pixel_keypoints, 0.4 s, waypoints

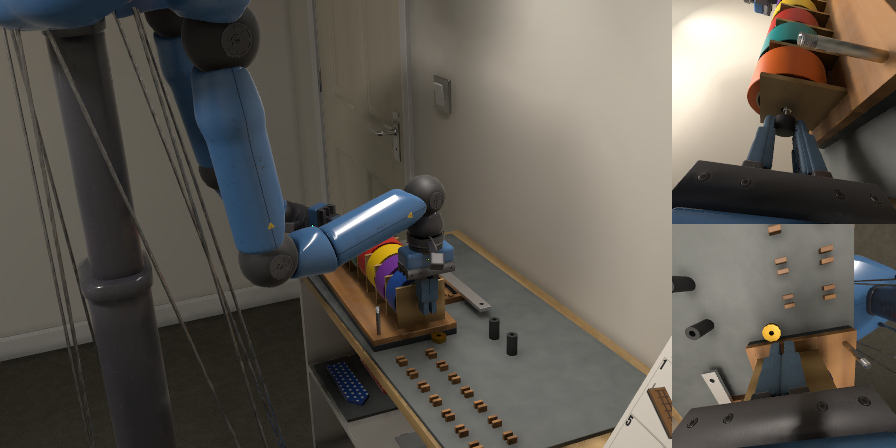R 174 156 1547, 7 93 37, -95 17 -26, 5. L 45 19 1921, 79 18 -58, 6 93 37, 24. Base. Camera 814, -7 -93 -37

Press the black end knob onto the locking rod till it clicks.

R588534500597618501583622500 L480500496519519493519508498 B500500500
